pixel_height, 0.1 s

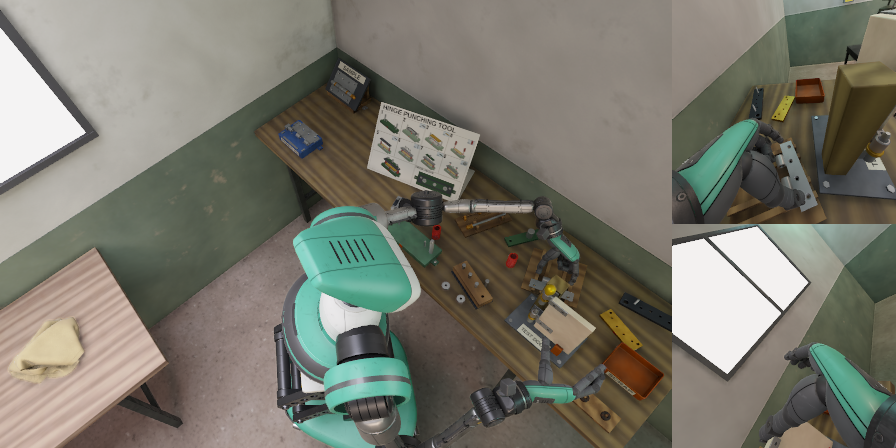R 400 1059 296, 58 5 81, 81 -7 -58, 96, tips 15 -12 123, 21 106 124, 4 106 125, -13 107 122, -28 104 102. L 514 1316 610, -21 89 -41, -89 0 45, 53, tips 15 0 124, 15 -93 125, 6 -43 74, -10 -40 66, -21 -39 59. Base. Camera 1402, -10 84 54, 99 11 0

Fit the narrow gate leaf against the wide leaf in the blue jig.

R571355343 L556276065500500500499t500500500i500500500m500500500r500500500l500500500 B500500500
